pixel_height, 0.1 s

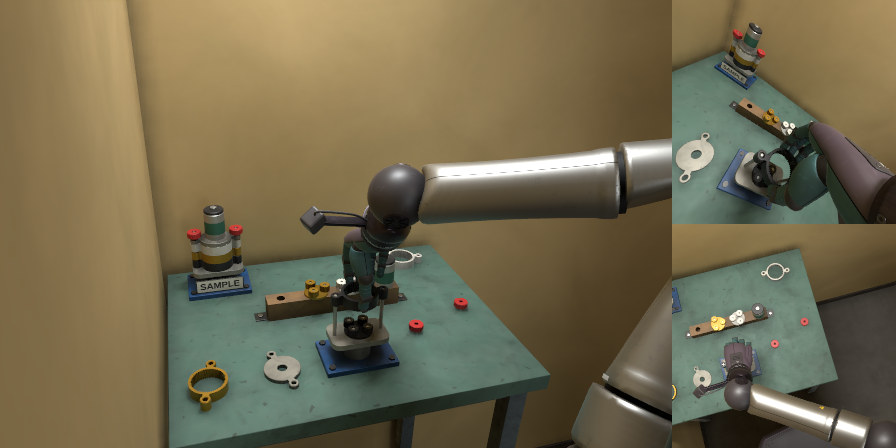R 46 458 716, 0 100 0, -20 0 98, 52, tips 15 14 124, 21 80 125, 3 81 125, -12 74 122, -28 76 109. Base. Camera 585, 1 43 90, 100 -2 0

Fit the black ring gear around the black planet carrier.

R357294120500500500485t501517498i500489499m500494499r500500500l500500500 B500500500
